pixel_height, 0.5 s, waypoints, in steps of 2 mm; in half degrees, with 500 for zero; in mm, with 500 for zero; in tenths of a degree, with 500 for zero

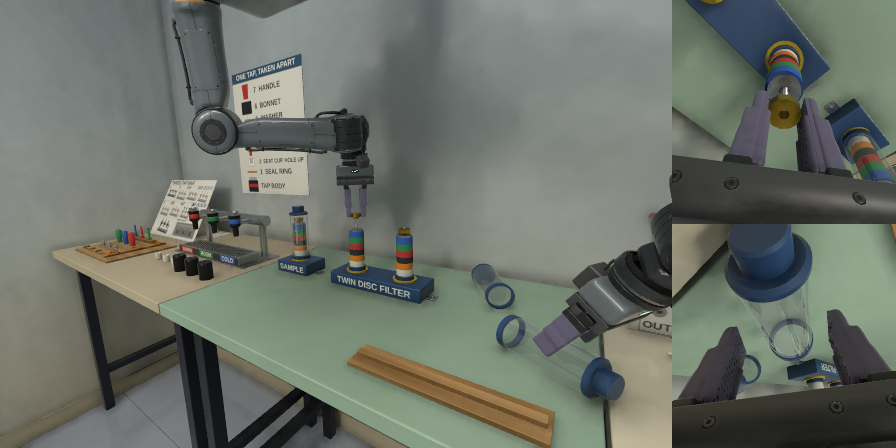R 322 263 429, -21 82 54, -93 0 -37, 72. L 47 134 848, 0 100 0, -100 0 0, 27. Base. Camera 1130, -1 19 98, 100 4 0

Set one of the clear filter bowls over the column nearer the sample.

R563363412500499499460 L355220486500500500473 B501500500
